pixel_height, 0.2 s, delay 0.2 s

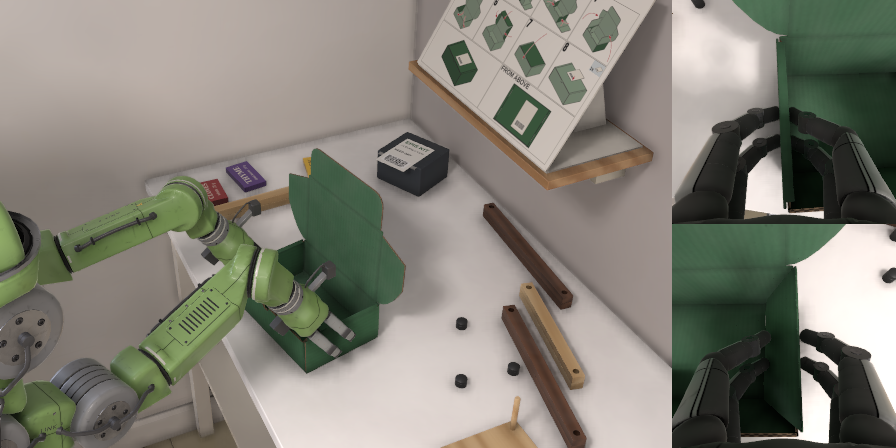R -8 1074 1143, 46 82 35, 60 1 -80, 32, tips 18 -22 147, 18 26 147, -18 25 147, -18 -26 147. L -139 1078 1320, 49 82 30, 53 0 -85, 3, tips 18 9 144, 18 -10 144, -18 -8 144, -18 11 142. Base. Camera 1125, 0 59 81, 100 0 0

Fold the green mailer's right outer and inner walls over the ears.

R333335049504496503492t500509500i500500500m500500500r500501500 L262270044500500500497t500474483i501538473m501535476r501471483 B500500500
